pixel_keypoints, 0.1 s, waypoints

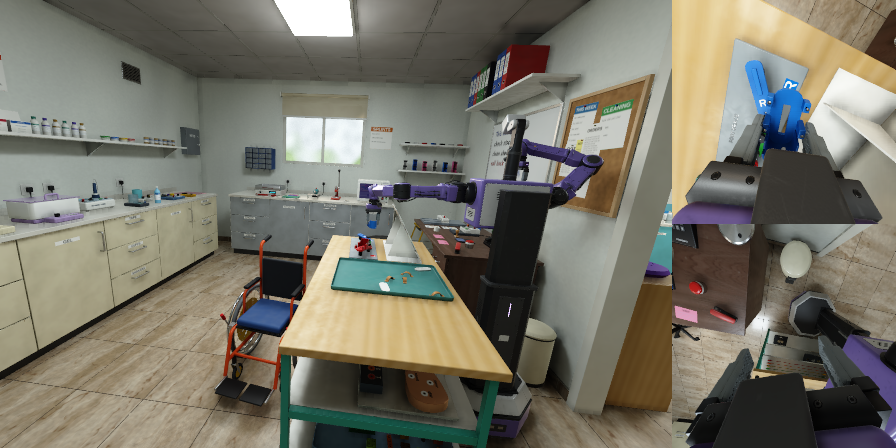R 1108 -260 1727, -5 97 22, 27 23 -93, 94. L 239 -9 1837, -5 97 22, 99 3 10, 56. Base. Camera 523, 5 -97 -22

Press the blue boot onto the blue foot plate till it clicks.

R681406500 L533472507536499508527498506 B500500499
